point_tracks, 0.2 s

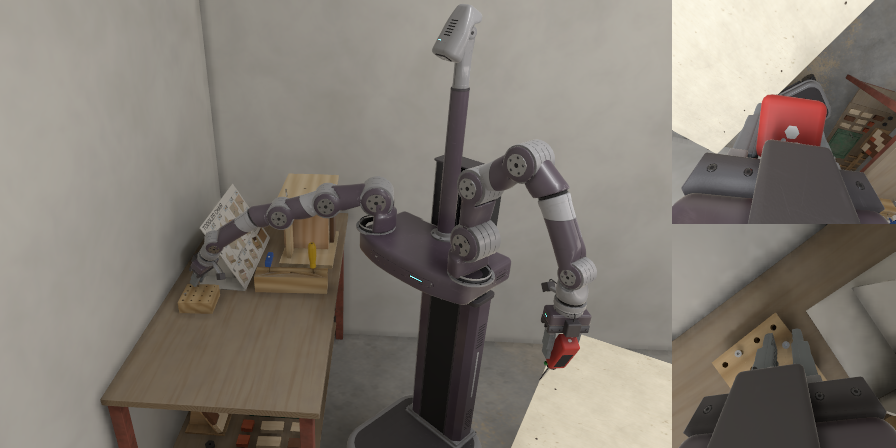R -516 209 1964, -43 66 62, 50 -40 77, 22. L 540 309 1286, 0 89 45, -100 1 -1, 46. Base. Camera 1908, 0 -89 -45
0: (205.0, 259.4, 1.890)
1: (192.0, 282.1, 1.948)
2: (200.0, 276.6, 1.980)
10: (566.8, 309.7, 1.232)
11: (543.6, 350.2, 1.286)
12: (570.6, 350.0, 1.287)
base: (0.000, 0.000, 0.000)

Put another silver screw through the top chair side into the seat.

0: (205.2, 261.1, 1.893)
1: (192.3, 283.6, 1.951)
2: (200.2, 278.1, 1.984)
10: (567.0, 309.4, 1.232)
11: (545.8, 349.9, 1.286)
12: (568.7, 349.8, 1.286)
